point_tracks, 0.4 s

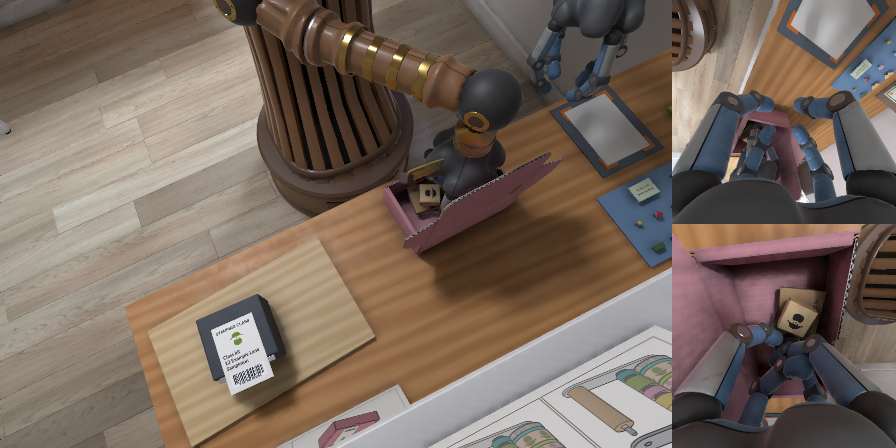R 228 -62 806, 9 36 93, 39 -87 30, 32, tips 0 -16 173, -15 0 151, -4 36 189, 25 0 113. L 403 -252 721, 6 60 80, 98 -17 5, 46, tips 0 32 179, 33 0 179, 0 -33 178, -33 0 179. Base. Camera 1601, -7 -33 -94
0: (463.2, 160.9, 0.694)
1: (446.6, 202.9, 0.798)
2: (454.8, 180.4, 0.814)
3: (0.000, -0.016, 0.173)
4: (-0.015, 0.000, 0.151)
5: (-0.004, 0.036, 0.189)
6: (0.025, 0.000, 0.113)
10: (594.0, 11.1, 0.625)
11: (581.8, 77.2, 0.723)
12: (546.0, 82.9, 0.720)
13: (0.000, 0.032, 0.179)
14: (0.033, 0.000, 0.179)
15: (0.000, -0.033, 0.178)
16: (-0.033, 0.000, 0.179)
base: (0.000, 0.000, 0.000)

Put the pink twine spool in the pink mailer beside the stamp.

0: (462.5, 161.4, 0.695)
1: (444.6, 207.7, 0.796)
2: (455.9, 176.8, 0.817)
3: (0.000, -0.030, 0.175)
4: (-0.017, 0.000, 0.149)
5: (0.004, 0.044, 0.189)
6: (0.026, 0.000, 0.113)
10: (594.0, 11.2, 0.625)
11: (581.7, 77.3, 0.723)
12: (546.1, 82.9, 0.720)
13: (0.000, 0.033, 0.179)
14: (0.034, -0.001, 0.180)
